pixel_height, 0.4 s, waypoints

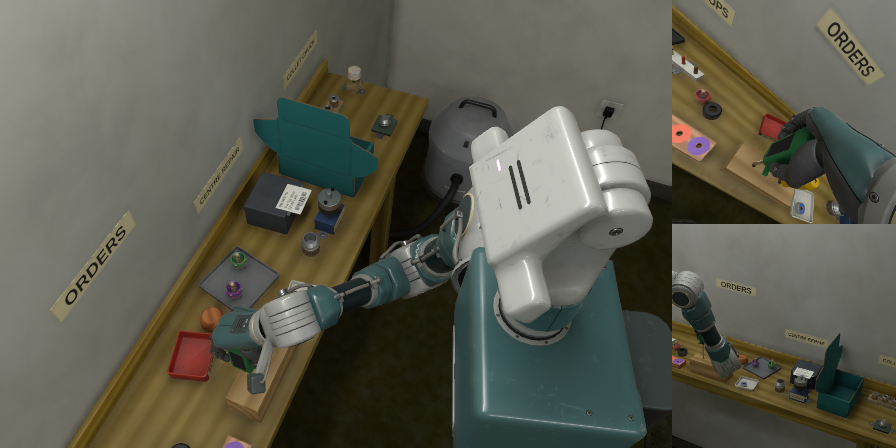R -172 973 422, 0 100 2, -95 -1 32, 35, tips 15 21 124, 22 72 125, 4 71 125, -12 70 121, -28 69 109. Base. Camera 1185, 0 81 59, 100 0 0

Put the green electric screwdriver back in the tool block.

R244366165500500499485t505545481i498476493m501487497r500495499l500500500
